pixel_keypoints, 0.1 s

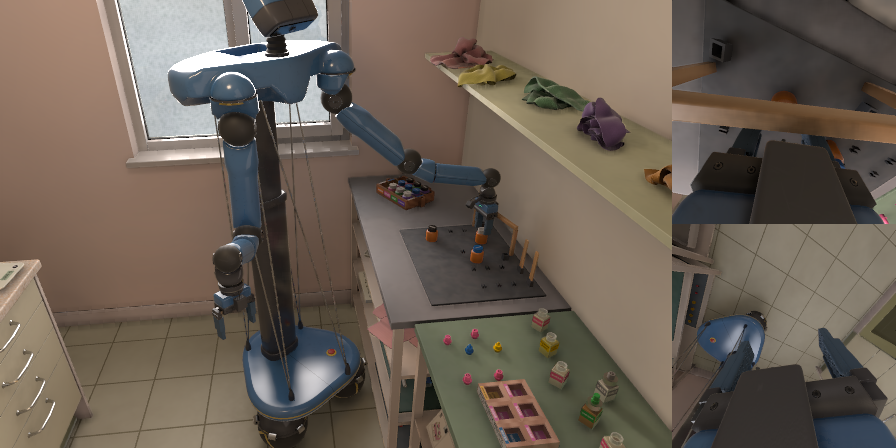R -287 294 1414, 2 90 44, -70 33 -63, 94. L 595 17 1979, 2 86 50, 30 47 -83, 54. Base. Camera 1947, -2 -87 -50

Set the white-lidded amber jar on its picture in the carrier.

L649466500647507509643501492 B500500500
